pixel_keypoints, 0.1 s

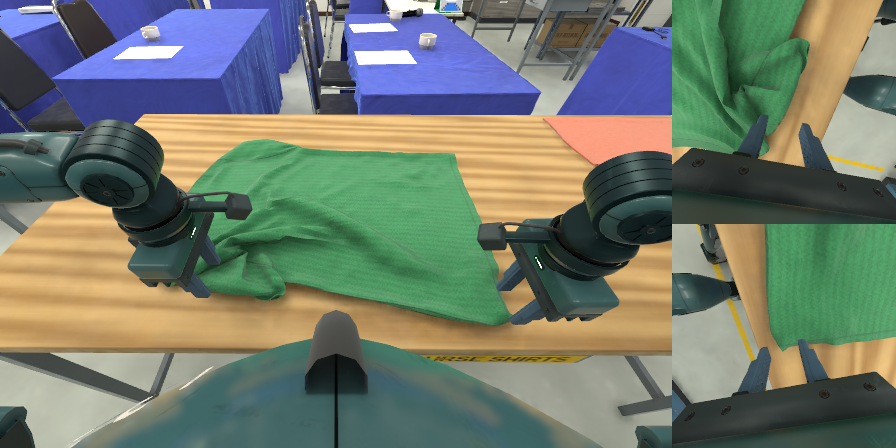R 255 110 387, 2 63 78, -1 -78 63, 39. L -195 76 407, 0 62 79, -1 79 -62, 44. Base. Head 0 48. Camera 1223, 0 -67 -74

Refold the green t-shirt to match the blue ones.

R730546501 L333503509364604508376547507 B500500500
